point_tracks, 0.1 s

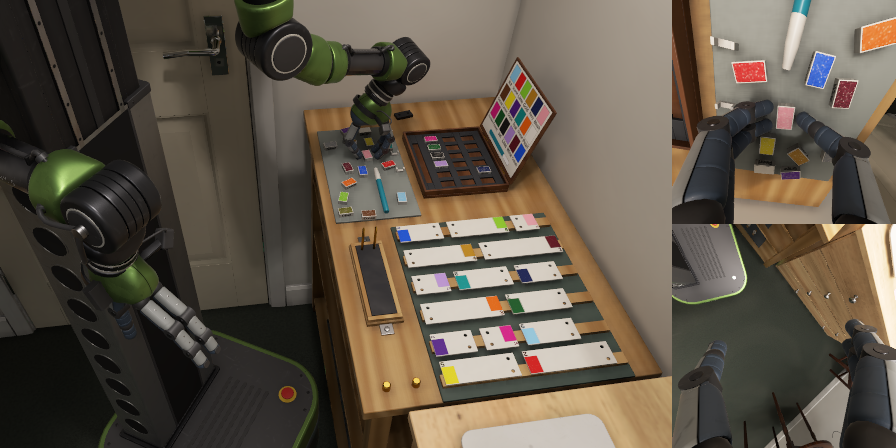R -223 151 774, 29 78 55, 83 8 -55, 126, tips 0 -75 146, 12 74 147, -12 74 147. L 73 -167 1377, -2 70 71, -96 18 -20, 25, tips 0 22 146, 12 -20 147, -12 -20 146. Base. Camera 1708, 2 -70 -71
0: (117.5, 271.4, 0.708)
1: (127.2, 329.4, 0.815)
2: (203.2, 350.0, 0.734)
3: (0.000, -0.075, 0.146)
4: (0.012, 0.074, 0.147)
5: (-0.012, 0.074, 0.147)
10: (370.0, 107.2, 1.291)
11: (357.6, 152.2, 1.372)
12: (375.9, 149.3, 1.381)
13: (0.000, 0.022, 0.146)
14: (0.012, -0.020, 0.147)
15: (-0.012, -0.020, 0.146)
base: (0.000, 0.000, 0.000)

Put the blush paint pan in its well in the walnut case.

0: (117.7, 271.1, 0.708)
1: (127.3, 329.1, 0.815)
2: (203.3, 349.7, 0.735)
10: (369.9, 107.5, 1.292)
11: (358.9, 152.3, 1.374)
12: (374.3, 149.8, 1.381)
13: (0.000, 0.016, 0.146)
14: (0.012, -0.015, 0.147)
15: (-0.012, -0.016, 0.147)
